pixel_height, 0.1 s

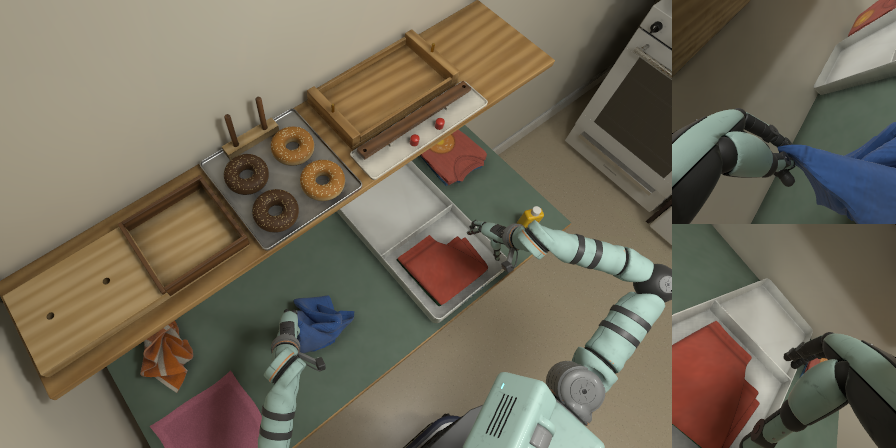R 390 1251 566, 0 100 0, -62 0 79, 81, tips 13 -10 103, 18 89 104, 3 90 105. L -116 1253 350, -3 96 27, 8 27 -96, 0, tips 11 -45 102, 19 -51 106, 4 -30 100. Base. Camera 1473, -1 89 45, 100 1 0

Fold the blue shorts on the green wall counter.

R483243222 L294321248506500500500t506470480i497527487m500503498
